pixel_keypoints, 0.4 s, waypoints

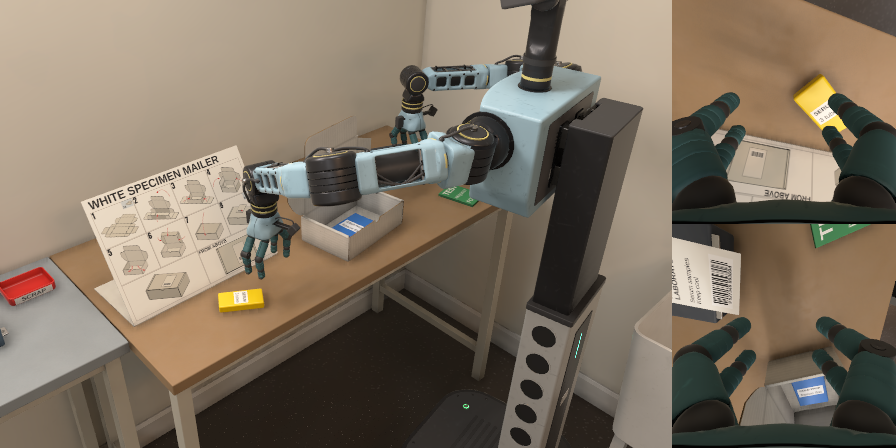R 213 -208 1917, -1 85 53, 56 44 -70, 59, tips 19 -38 131, 19 37 131, -19 38 131, -19 -38 131. L -160 85 1542, 0 85 53, -52 46 -72, 81, tips 18 49 131, 19 -49 131, -19 -49 131, -19 49 131. Base. Camera 991, 1 -85 -53

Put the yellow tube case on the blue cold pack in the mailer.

R578326514567375515585391512t500500500i500500500m500500500r500500500 L414503493410588487424548499t500500500i500499500m500499500r500500500 B500500500
